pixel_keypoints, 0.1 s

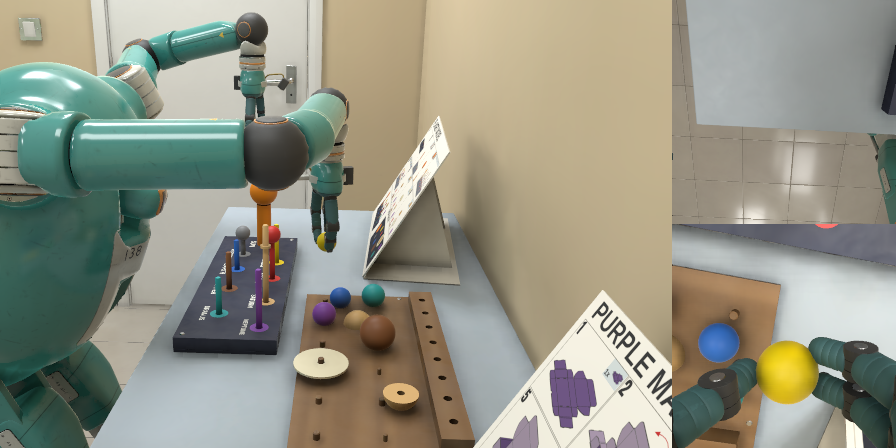R -17 27 1172, -1 95 31, -21 -31 93, 28, tips 0 -22 145, 12 22 146, -12 23 146. L -193 -211 1515, -3 95 32, -1 32 -95, 126, tips 0 75 145, 12 -74 147, -12 -74 147. Base. Camera 508, 3 -95 -32

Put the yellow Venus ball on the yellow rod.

R470406533472504538468496526t500511496i500489497m500490497 L416287500 B500500500
